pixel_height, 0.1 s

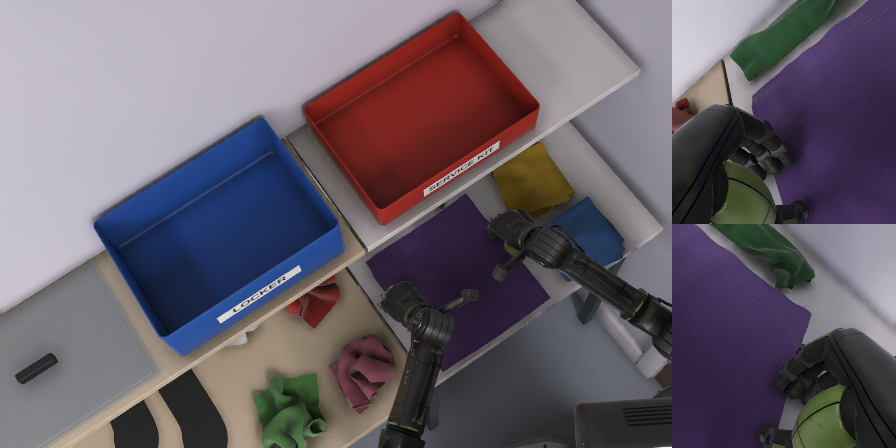R 173 1915 703, 0 100 0, -53 0 85, 31, tips 15 24 124, 21 70 125, 4 70 125, -12 70 122, -28 72 109. L -30 1916 568, 0 100 0, 55 0 -84, 31, tips 15 -24 125, 21 -70 126, 4 -70 125, -13 -70 121, -28 -73 109. Base. Camera 1932, -9 92 37, 100 10 0

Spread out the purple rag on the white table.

R503244016500500500501t500500500i500500500m500500500r500500500l500500500 L410309013500500500500t500500500i500500500m500500500r500500500l500501500
